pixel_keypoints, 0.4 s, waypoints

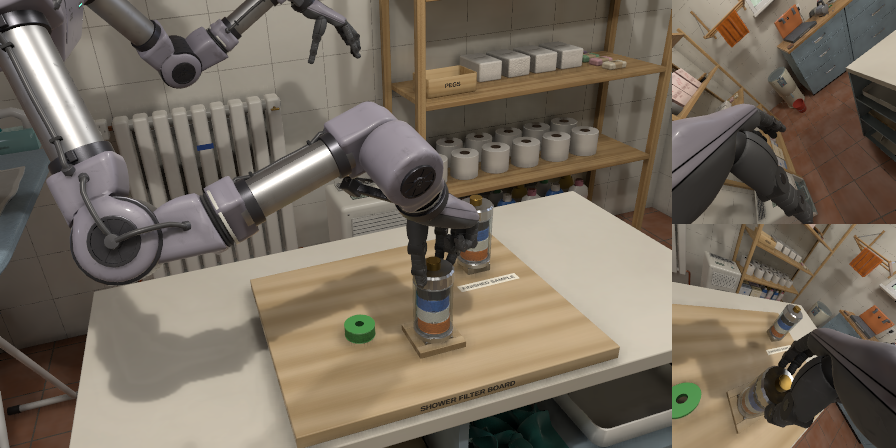R 139 59 812, 8 88 46, 59 -42 69, 52, tips 15 12 124, 23 79 125, 5 79 125, -11 40 65, -27 38 59. L -5 -419 1431, 8 88 47, -96 20 -21, 96, tips 15 12 123, 26 -105 124, 5 -106 125, -16 -106 122, -40 -102 103. Base. Camera 593, -8 -88 -47

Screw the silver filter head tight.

R596446500583572512609550487t502534492i499483497m500484496r500500495l500500496 L493173500 B500500500
